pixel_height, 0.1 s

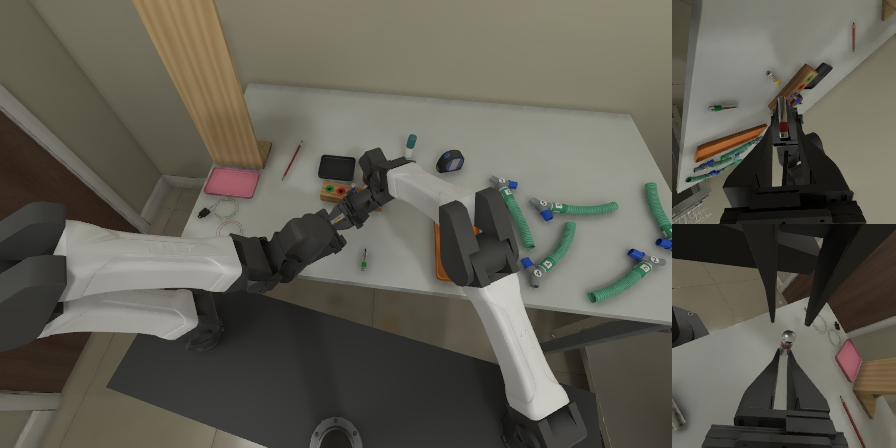R -32 633 357, -80 56 -22, -54 -51 67, 11. L -46 594 320, 40 56 72, -55 -48 68, 32. Camera 730, 0 86 51, 100 0 0

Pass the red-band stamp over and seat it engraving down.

R322228097500500500490 L315234138500500500500
